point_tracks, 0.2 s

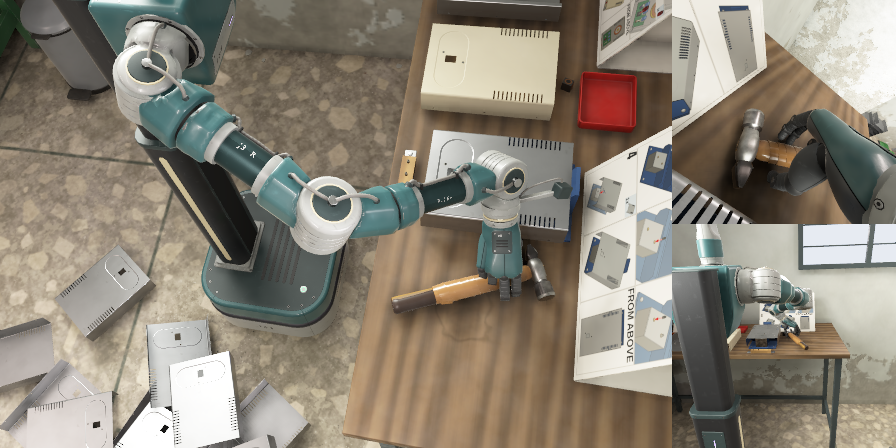R 322 95 1279, 21 43 88, -8 90 -42, 48, tips 15 15 124, 24 78 125, 6 78 125, -10 40 66, -21 39 60. Base. Camera 1244, -12 -43 -89
0: (509.1, 248.4, 1.173)
1: (507.6, 257.1, 1.293)
2: (508.5, 291.2, 1.264)
3: (0.015, 0.015, 0.124)
4: (0.024, 0.078, 0.125)
5: (0.006, 0.078, 0.125)
6: (-0.010, 0.040, 0.066)
7: (-0.021, 0.039, 0.060)
base: (0.000, 0.000, 0.000)

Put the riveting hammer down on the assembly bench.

0: (508.8, 248.9, 1.177)
1: (507.7, 260.3, 1.294)
2: (508.5, 289.3, 1.270)
3: (0.015, 0.020, 0.124)
4: (0.023, 0.073, 0.125)
5: (0.006, 0.074, 0.125)
base: (0.000, 0.000, 0.001)
